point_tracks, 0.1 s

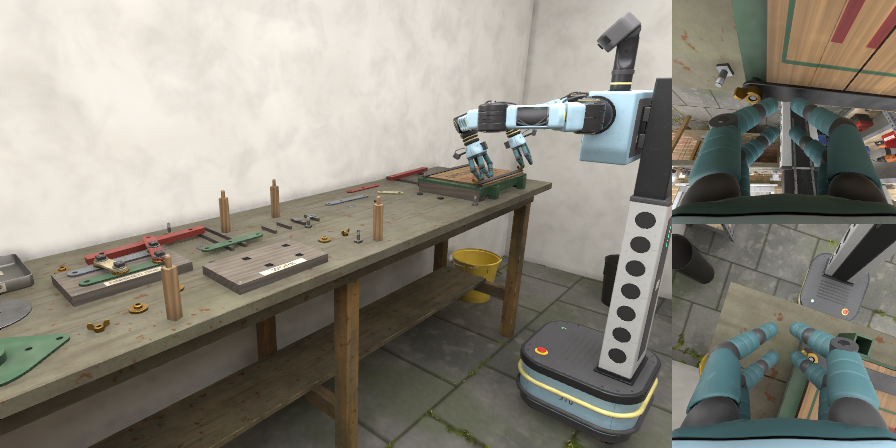R 856 -275 2008, 42 91 7, -44 27 -86, 11, tips 18 -14 131, 19 14 131, -19 14 131, -19 -14 131. L 580 -189 1737, 37 93 0, 61 -24 75, 12, tips 19 14 131, 19 -14 131, -19 -14 131, -19 14 131. Base. Camera 1262, 0 -95 -30
0: (514.7, 137.3, 2.000)
1: (525.4, 161.3, 2.021)
2: (524.9, 162.3, 1.995)
3: (0.018, -0.014, 0.131)
4: (0.019, 0.014, 0.131)
5: (-0.019, 0.014, 0.131)
6: (-0.019, -0.014, 0.131)
10: (472.6, 145.9, 1.737)
11: (485.5, 173.9, 1.749)
12: (482.5, 175.2, 1.725)
13: (0.019, 0.014, 0.131)
14: (0.019, -0.014, 0.131)
15: (-0.019, -0.014, 0.131)
16: (-0.019, 0.014, 0.131)
base: (0.000, 0.000, 0.000)

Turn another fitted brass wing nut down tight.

0: (518.6, 138.0, 1.970)
1: (529.6, 162.3, 1.992)
2: (529.1, 163.4, 1.965)
3: (0.018, -0.013, 0.131)
5: (-0.019, 0.013, 0.130)
6: (-0.019, -0.014, 0.132)
10: (474.9, 146.7, 1.707)
11: (488.1, 175.2, 1.718)
12: (485.2, 176.5, 1.695)
13: (0.018, 0.014, 0.131)
15: (-0.019, -0.013, 0.131)
16: (-0.019, 0.013, 0.131)
